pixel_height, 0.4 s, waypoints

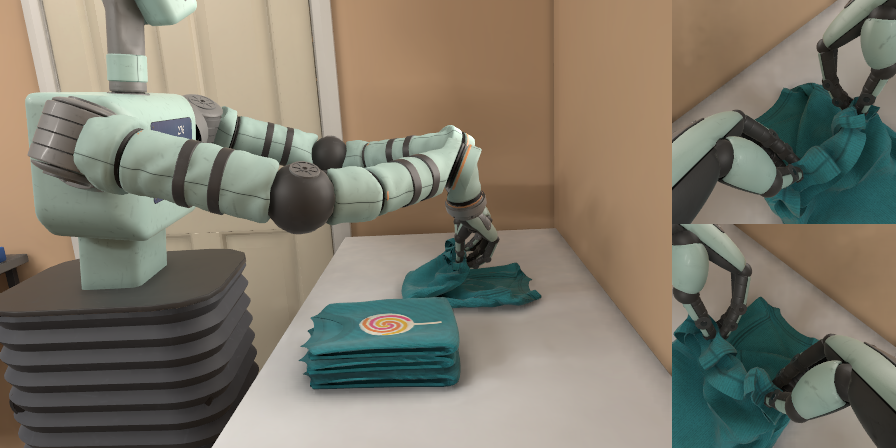R 201 310 944, -38 85 37, 92 38 7, 1, tips 14 33 104, 17 46 105, 5 47 105. L 219 310 1038, -48 85 -21, -84 -38 39, 0, tips 14 -34 104, 18 -47 105, 3 -47 104. Base. Camera 391, -2 23 97, 100 9 0

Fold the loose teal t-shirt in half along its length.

R463259081500500500499t503529484i500482491m499491496 L461244082500500500500t503473485i498520490m501509495 B500500500
